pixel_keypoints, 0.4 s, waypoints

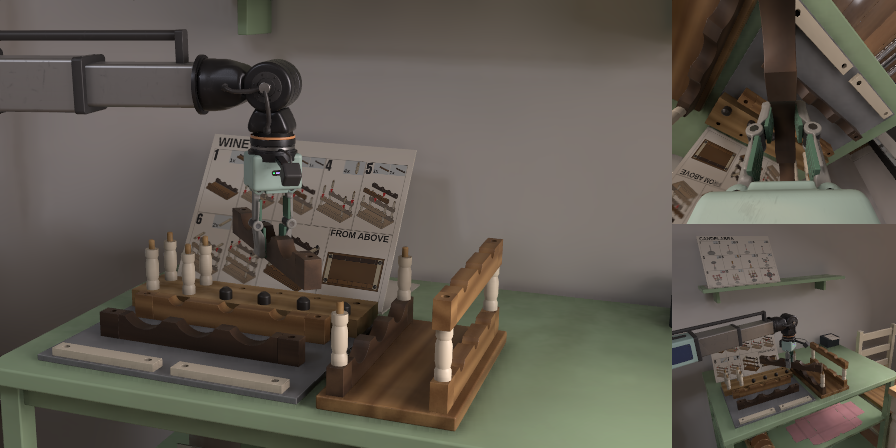R -91 30 1395, -2 97 23, -93 7 -35, 24. Camera 1336, 1 -97 -23

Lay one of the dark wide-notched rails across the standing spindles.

R507399500512522494498522507
